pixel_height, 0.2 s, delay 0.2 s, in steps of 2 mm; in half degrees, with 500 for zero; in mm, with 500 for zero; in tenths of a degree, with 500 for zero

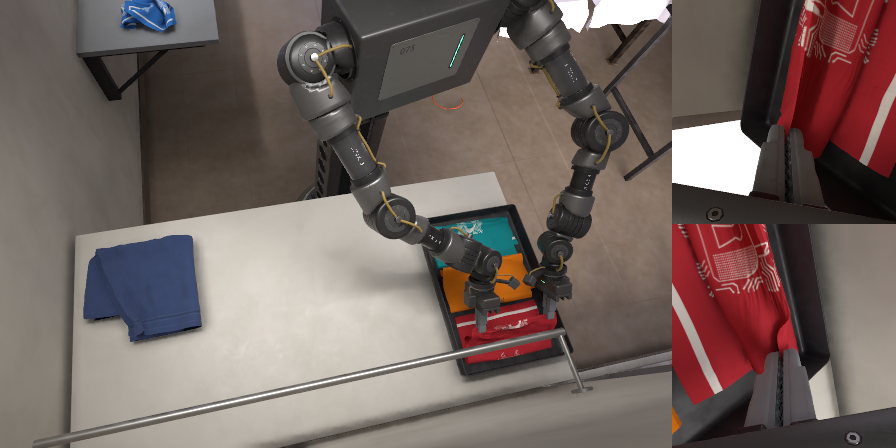R 484 1199 227, 14 69 -71, 14 -72 -68, 2. L 686 1199 267, 14 69 -71, -14 72 68, 2. Base. Camera 2089, 6 91 40, 100 -7 0

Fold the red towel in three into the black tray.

R476321436502500500498 L542308436502500500498 B500500500
